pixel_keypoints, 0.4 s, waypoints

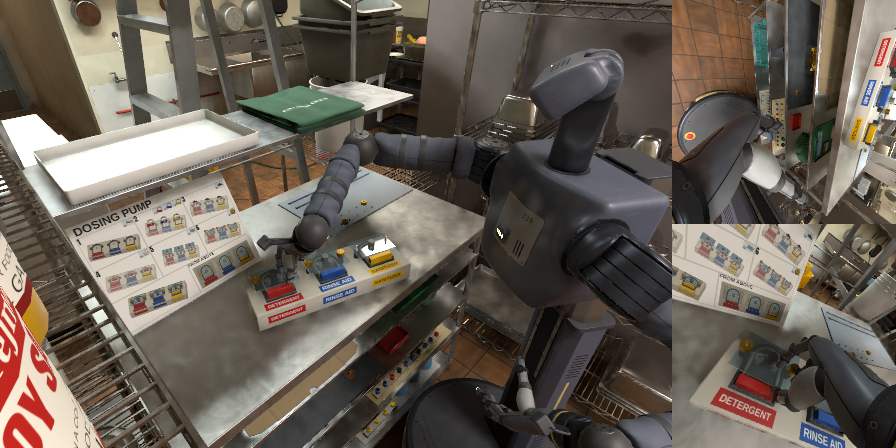R -129 130 1011, -12 85 51, -40 -51 76, 45, tips 15 25 125, 23 69 125, 11 101 126, -11 56 122, -21 39 60. L 343 321 806, -4 -51 86, 50 -76 -43, 96, tips 15 12 123, 21 -106 124, 4 -106 125, -13 -107 122, -28 -104 102. Base. Camera 771, -1 -83 -56

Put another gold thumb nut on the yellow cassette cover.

R452516501454583504446563498t500500500i501500500m496494500r499497499l500500499 L690814500 B500500500
